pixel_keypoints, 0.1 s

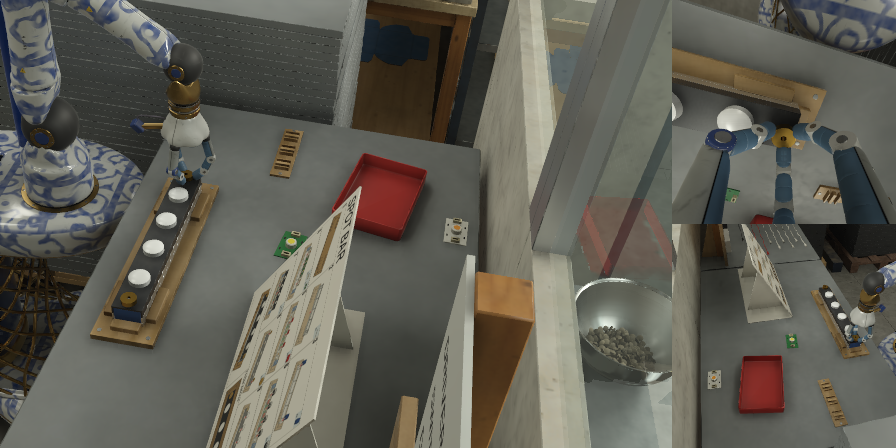R -302 -103 1671, -9 75 65, 39 -58 72, 21, tips 0 -19 146, 15 11 146, -16 9 146. Base. Camera 1110, 10 -75 -65

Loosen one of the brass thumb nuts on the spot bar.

R349349500351428503351417497t500512495i487489492m514492493 B500500500
